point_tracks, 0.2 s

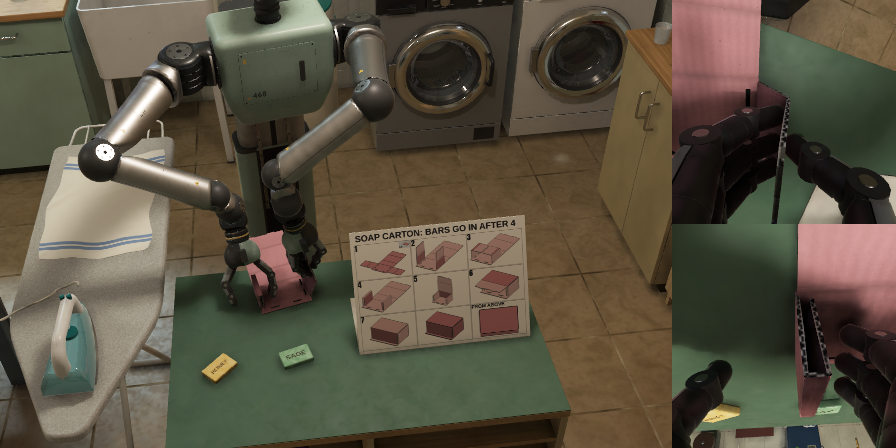R -215 182 2138, 22 95 20, 95 -26 19, 80, tips 0 -50 145, 23 50 146, 0 47 147, -23 47 147. L -67 107 2154, 22 69 69, 92 -38 9, 0, tips 0 9 143, 23 -8 146, 0 -8 145, -23 -9 145. Base. Camera 1561, -4 -75 -66
0: (240.0, 249.7, 2.114)
1: (232.6, 299.3, 2.129)
2: (270.0, 288.6, 2.148)
3: (0.000, -0.050, 0.145)
4: (0.023, 0.050, 0.146)
5: (0.000, 0.047, 0.147)
6: (-0.023, 0.047, 0.147)
10: (297.6, 232.7, 2.072)
11: (312.9, 262.8, 2.155)
12: (305.7, 265.7, 2.153)
13: (0.000, 0.009, 0.143)
14: (0.023, -0.008, 0.146)
15: (0.000, -0.008, 0.145)
16: (-0.023, -0.009, 0.145)
base: (0.000, 0.000, 0.000)

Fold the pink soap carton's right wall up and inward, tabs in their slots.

0: (241.5, 252.0, 2.122)
1: (232.7, 301.3, 2.134)
2: (270.3, 291.5, 2.156)
3: (0.000, -0.051, 0.145)
4: (0.023, 0.060, 0.147)
5: (0.000, 0.048, 0.147)
6: (-0.023, 0.048, 0.147)
10: (300.3, 230.2, 2.068)
11: (313.5, 261.3, 2.152)
12: (306.3, 264.0, 2.150)
14: (0.023, -0.009, 0.145)
15: (0.000, -0.008, 0.144)
16: (-0.023, -0.008, 0.144)
